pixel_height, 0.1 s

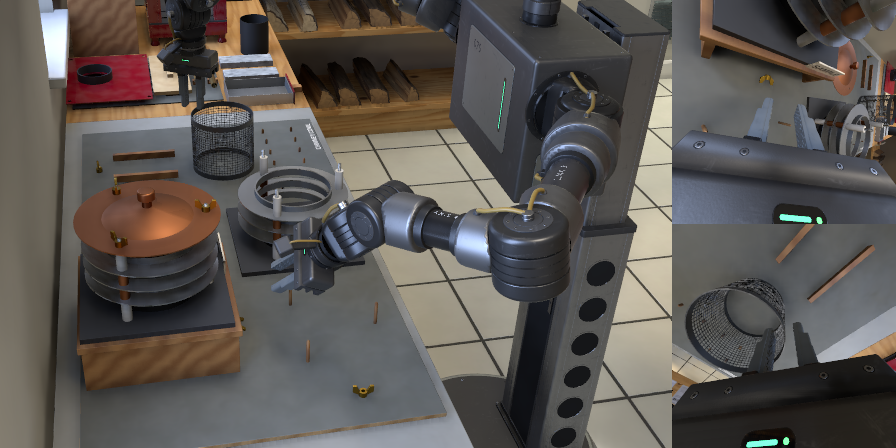R -289 861 1875, 0 100 0, -96 0 29, 25. L -63 881 1244, -58 71 40, -5 -52 85, 30. Base. Camera 1019, 2 53 85, 100 -3 0

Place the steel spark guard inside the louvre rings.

R193108140500500500500 L279275138 B500500500
